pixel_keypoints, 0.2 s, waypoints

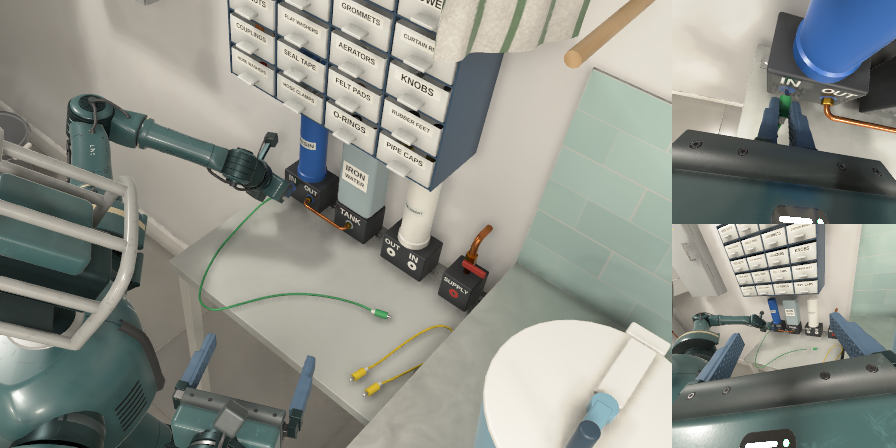R -90 155 807, 23 -64 73, 97 19 -14, 110. L -120 -78 1592, 36 18 92, 76 51 -40, 13. Base. Camera 1149, 7 -69 -72

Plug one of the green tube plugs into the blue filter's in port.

R386832500 L427424506454446507448440504 B500500500
